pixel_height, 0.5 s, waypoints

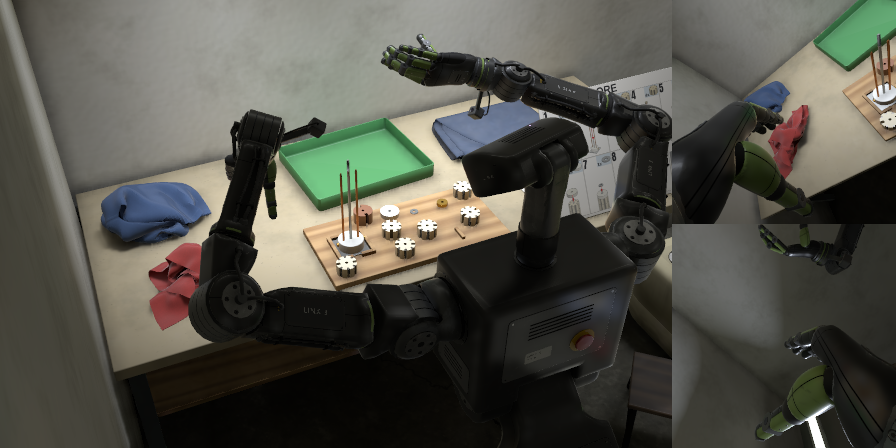R 108 702 1455, -72 -38 58, -63 -1 -78, 96, tips 15 -12 123, 21 106 124, 4 106 125, -13 107 122, -28 104 102. L -171 853 1185, 0 100 0, 37 0 -93, 96, tips 15 12 123, 21 -106 124, 4 -106 125, -13 -107 122, -28 -104 102. Base. Camera 1180, -3 62 79, 100 4 0

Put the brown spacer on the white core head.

R414053420351519526500t500500500i500500500m500500500r500500500l500500500 L262194327 B500500500
